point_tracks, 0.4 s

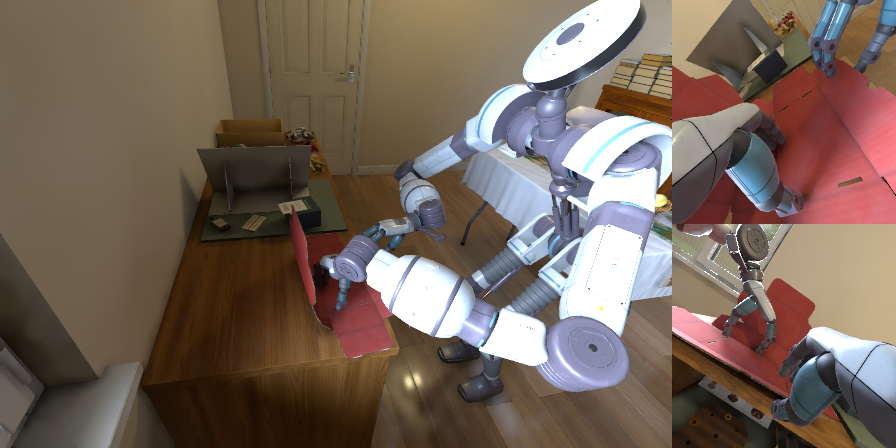R 118 101 1083, -59 75 30, -75 -38 -54, 40, tips 21 28 153, 29 88 155, 5 88 154. L -13 201 949, -14 84 53, 46 53 -72, 85, tips 22 -5 153, 29 -111 154, 5 -110 154. Base. Camera 726, 4 -83 -56
0: (392.7, 226.3, 1.047)
1: (376.0, 255.8, 1.099)
2: (363.6, 250.0, 1.066)
3: (0.021, 0.028, 0.153)
4: (0.029, 0.088, 0.155)
5: (0.005, 0.088, 0.154)
10: (336.2, 259.3, 0.885)
11: (338.7, 303.4, 0.911)
12: (322.8, 279.4, 0.986)
13: (0.022, -0.005, 0.153)
14: (0.029, -0.111, 0.154)
15: (0.005, -0.110, 0.154)
base: (0.000, 0.000, 0.000)

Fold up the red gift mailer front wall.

0: (392.7, 226.4, 1.047)
1: (376.0, 255.9, 1.099)
2: (363.7, 250.1, 1.067)
3: (0.021, 0.027, 0.153)
10: (336.0, 265.3, 0.897)
11: (338.4, 308.7, 0.923)
12: (322.6, 284.4, 0.998)
15: (0.006, -0.111, 0.155)
